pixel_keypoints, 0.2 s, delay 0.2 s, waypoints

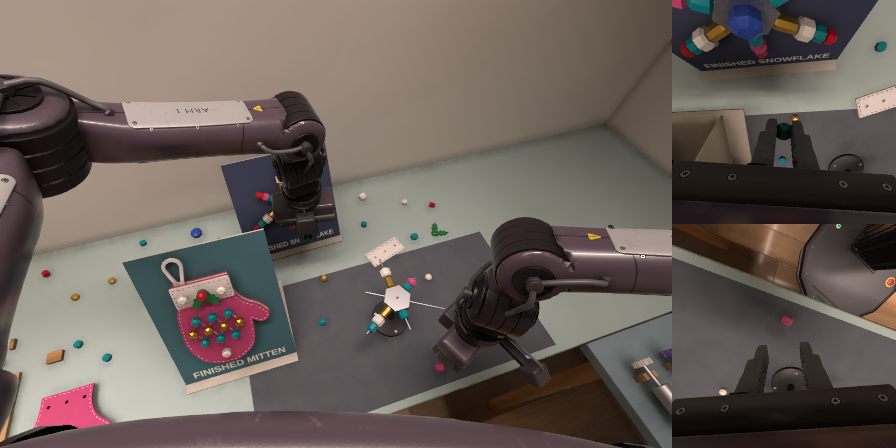R 205 219 582, 0 58 82, -74 55 -39, 34. L -59 24 695, 0 58 82, 99 -12 8, 15. Base. Head 2 54. Camera 1513, 0 -58 -82

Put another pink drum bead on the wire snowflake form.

R630675582621696557596708580 L530468499530520499521523499 B500500500 E497500
